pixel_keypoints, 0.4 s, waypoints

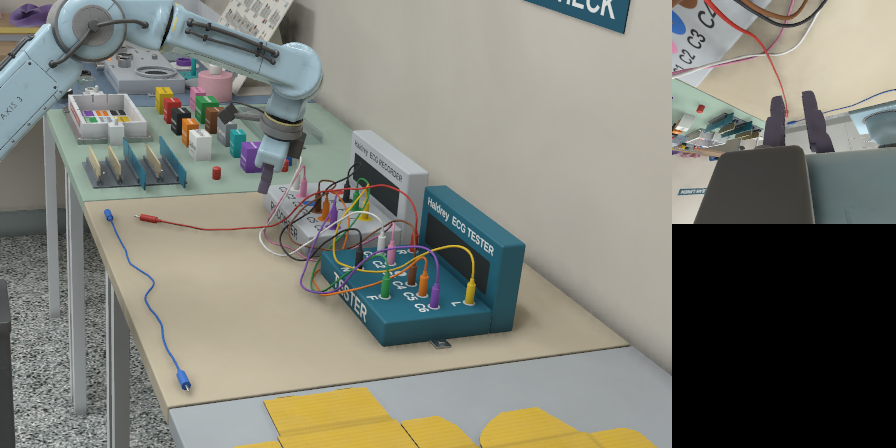R -115 -73 1638, -27 84 47, -10 46 -88, 19. Base. Camera 659, 8 -93 -37

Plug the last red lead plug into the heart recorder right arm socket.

R405373534366435531358448532 B500500500
